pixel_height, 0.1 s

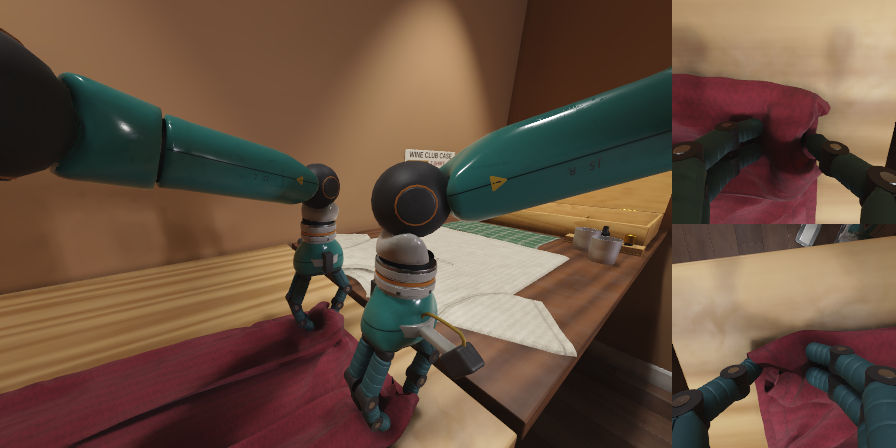R 69 263 209, 0 100 0, -88 0 -47, 35, tips 0 -27 146, 12 26 147, -12 26 147. L -29 263 362, 1 100 -1, 89 0 46, 36, tips 0 27 145, 12 -26 147, -12 -26 147. Base. Head 0 14. Camera 288, 0 24 97, 100 0 0

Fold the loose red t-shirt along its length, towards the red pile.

R395394024500500500501t500500500i500500500m500500500 L321313025500500500499t500500500i500500500m500500500 B500500500 E500499
